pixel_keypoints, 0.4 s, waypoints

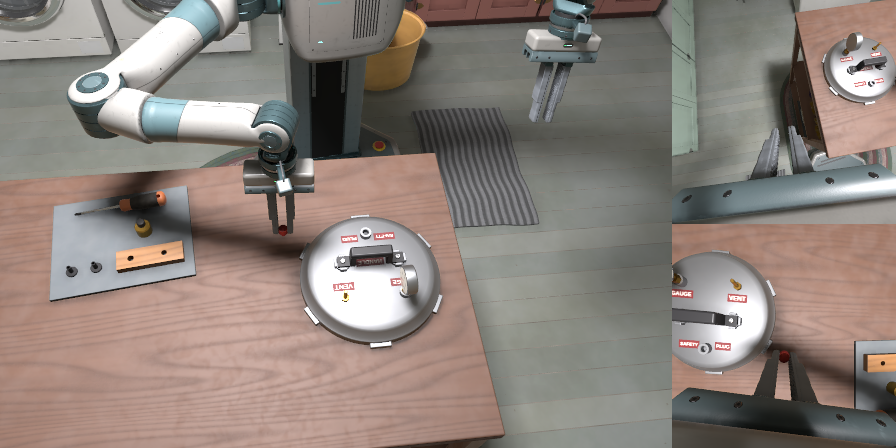R -108 4 1174, -2 66 75, -100 2 -5, 18. L 418 -222 1170, -5 80 60, -99 1 -11, 18. Base. Camera 1109, 3 -53 -85

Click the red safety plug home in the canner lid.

R508440507511492514501498512 L719251500 B500500500
